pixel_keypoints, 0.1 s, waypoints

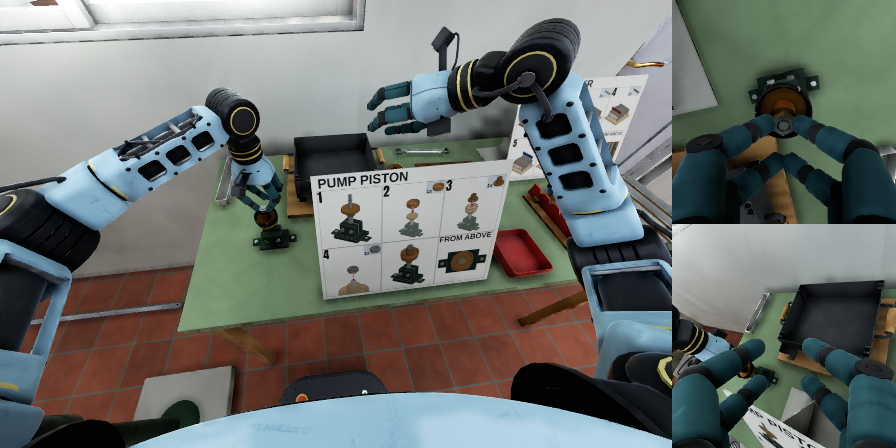R 87 -197 437, -63 -6 77, 77 -10 62, 30, tips 19 -23 131, 19 23 131, -19 23 131, -19 -23 131. L -175 -54 576, 0 60 80, -99 -8 6, 12, tips 18 14 130, 19 -15 131, -19 -6 128, -19 6 128. Base. Camera 1373, 0 -60 -80

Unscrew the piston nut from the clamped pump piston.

R610305499538337503553343495t500500500i500500500m500500500r500500500 L406408493418470486426464503t501494498i500513495m500504498r500495498 B500500500
